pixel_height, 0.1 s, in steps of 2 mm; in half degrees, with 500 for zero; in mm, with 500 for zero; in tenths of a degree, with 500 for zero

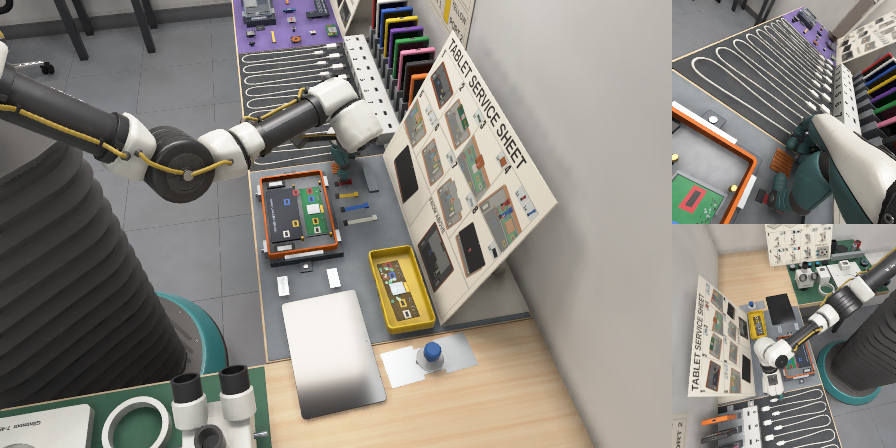R -7 781 807, 0 100 0, -17 0 99, 20, tips 17 22 106, 17 72 108, 6 44 74, -10 40 66, -21 39 59. Base. Camera 1541, -1 77 64, 100 2 0

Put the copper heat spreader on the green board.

R338168380500500500493t501505500i501495500m500500500r500500500l501500499
